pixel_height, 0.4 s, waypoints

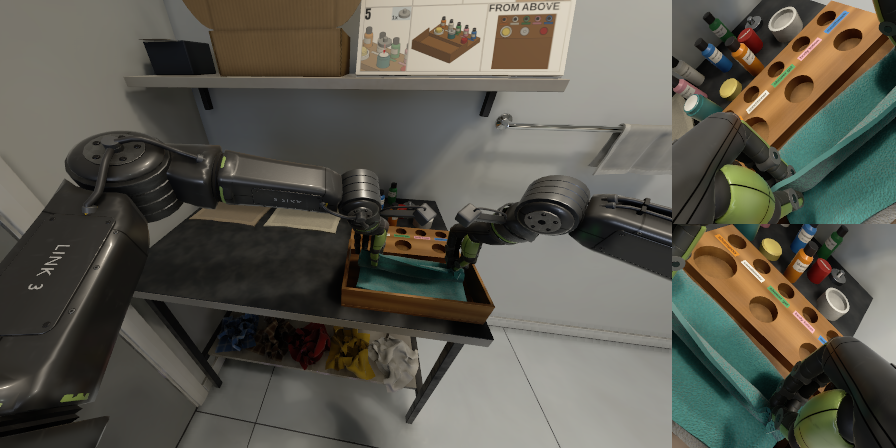R 262 363 347, -5 99 -11, -8 11 99, 0, tips 14 46 121, 20 58 126, 4 56 125, -12 50 122, -27 52 109. L 91 372 379, 2 99 -13, -37 -11 -92, 0, tips 16 -38 125, 22 -49 125, 6 -47 125, -12 -47 121, -28 -49 110. Base. Head 8 35. Camera 445, 0 58 81, 100 0 0

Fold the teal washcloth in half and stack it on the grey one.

R455266081499500499500t504521489i500482493m501493496r500500500l500500500 L374258072499500500500t503465483i496519491m499509495l500500500 B500500500 E500501
